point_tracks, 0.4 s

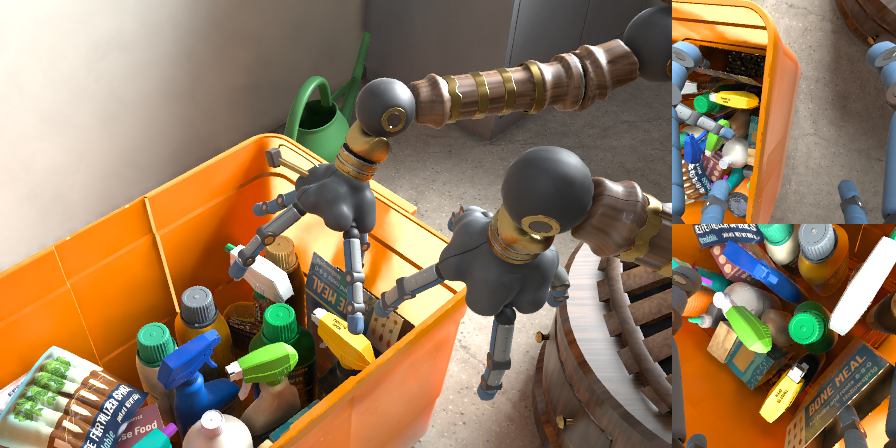R -56 71 1153, -44 81 39, 74 8 67, 195, tips 0 -110 179, 143 0 160, 0 110 179, -146 0 157. L 168 97 950, -9 45 89, 99 -5 12, 195, tips 0 110 179, 110 0 179, 0 -110 179, -110 0 179. Camera 1187, -1 -74 -68
0: (332.7, 204.8, 1.107)
1: (239.4, 267.3, 1.080)
2: (349.5, 272.5, 1.225)
3: (0.000, -0.110, 0.179)
4: (0.143, 0.000, 0.160)
5: (0.000, 0.110, 0.179)
6: (-0.146, 0.000, 0.157)
10: (497.0, 261.9, 0.843)
11: (553.4, 296.2, 0.963)
12: (385.2, 306.2, 0.937)
13: (0.000, 0.110, 0.179)
14: (0.110, 0.000, 0.179)
15: (0.000, -0.110, 0.179)
16: (-0.110, 0.000, 0.179)

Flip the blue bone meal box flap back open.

0: (309.1, 221.6, 1.086)
1: (211.4, 282.5, 1.054)
2: (324.4, 291.5, 1.202)
4: (0.147, 0.000, 0.156)
6: (-0.147, 0.000, 0.157)
10: (497.0, 261.9, 0.843)
11: (553.2, 296.3, 0.963)
12: (385.1, 306.2, 0.937)
